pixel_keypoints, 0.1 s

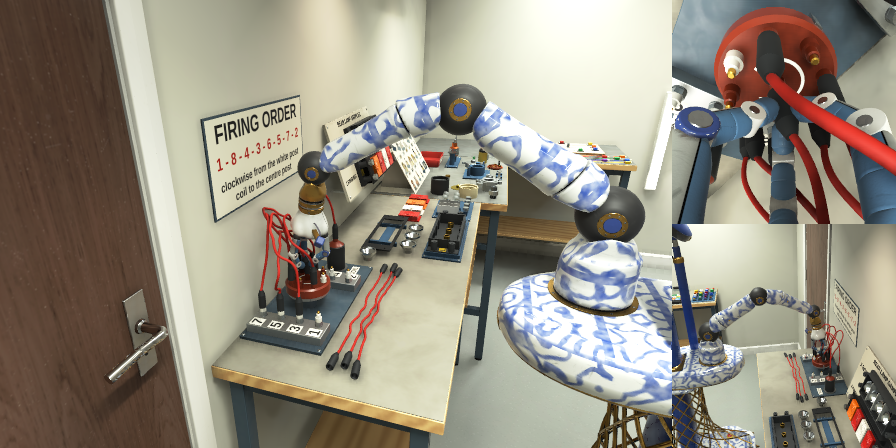R -74 93 1093, -11 86 50, -97 -20 15, 10, tips 0 -13 145, 12 7 145, -11 6 146. Base. Camera 623, -3 -93 -37

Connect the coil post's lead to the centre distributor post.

R474495503480560502462554505t500527482i466480469m534481469 B500500500
